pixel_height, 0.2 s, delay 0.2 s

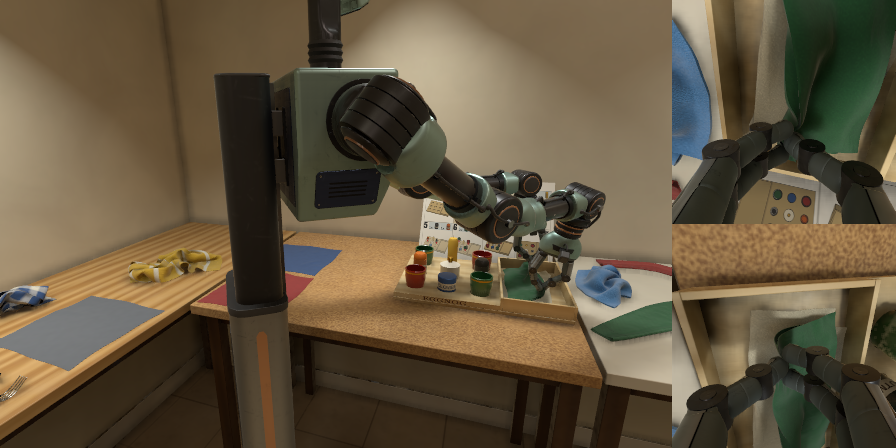R 519 438 919, -18 97 17, -92 -23 33, 0, tips 0 -5 144, 12 7 145, -12 5 146. L 578 433 1092, 23 97 2, -92 21 34, 0, tips 0 9 146, 12 -1 147, -12 -2 146. Base. Camera 510, -1 28 96, 100 2 0

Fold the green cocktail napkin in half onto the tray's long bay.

R546287064499500495500t500505498i500496499m500497498 L537260067500500494500t500492496i500507497m500505497 B500500500
